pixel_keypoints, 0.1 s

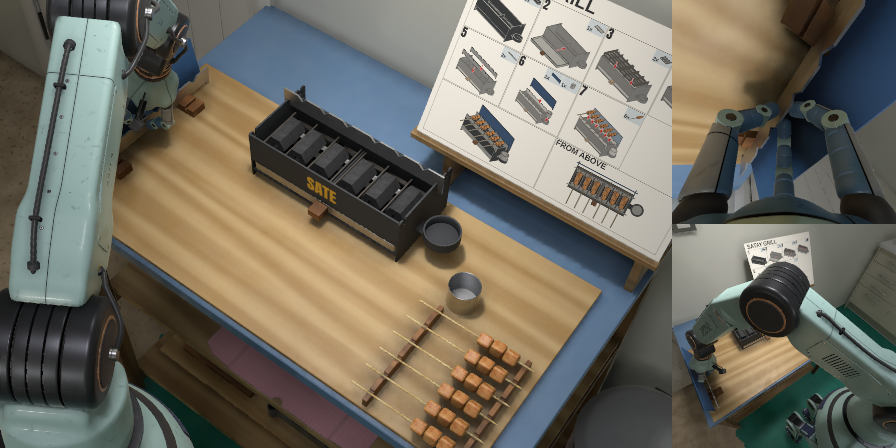R -325 -182 1626, -25 42 87, -76 -65 10, 13, tips 0 -15 146, 13 7 147, -12 7 147. Base. Camera 1242, 0 -60 -80

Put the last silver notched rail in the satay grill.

R316286503316350503305337502t500504501i495497500m505497500
